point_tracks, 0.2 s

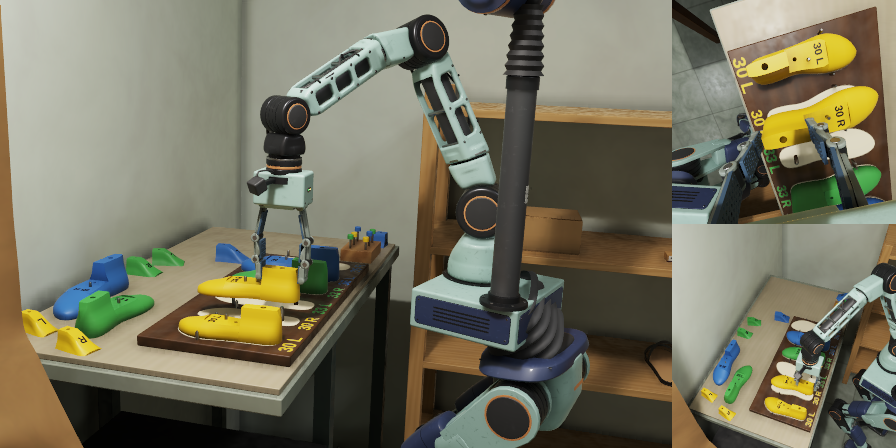R -99 83 1337, -4 98 22, -97 -9 24, 67. Base. Camera 507, 3 -98 -22
0: (282.1, 204.1, 1.311)
1: (303.4, 271.2, 1.327)
2: (258.2, 266.0, 1.348)
base: (0.000, 0.000, 0.000)

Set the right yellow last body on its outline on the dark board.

0: (283.0, 207.9, 1.311)
1: (301.0, 274.6, 1.330)
2: (260.9, 269.5, 1.348)
